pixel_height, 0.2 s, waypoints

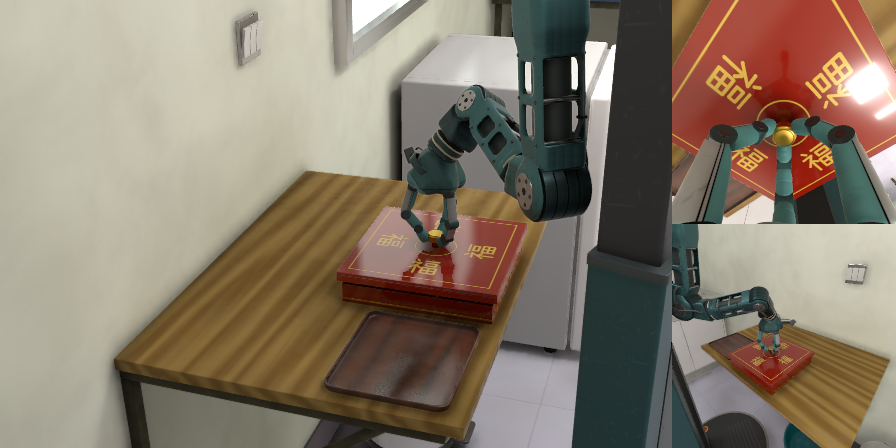R 149 735 1470, 0 100 0, 100 0 -8, 21, tips 0 -19 152, 16 9 151, -17 10 152. Base. Camera 820, -2 43 90, 100 4 0

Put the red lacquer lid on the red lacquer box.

R435235082500500500485t500528483i468481475m533481474 B500500500
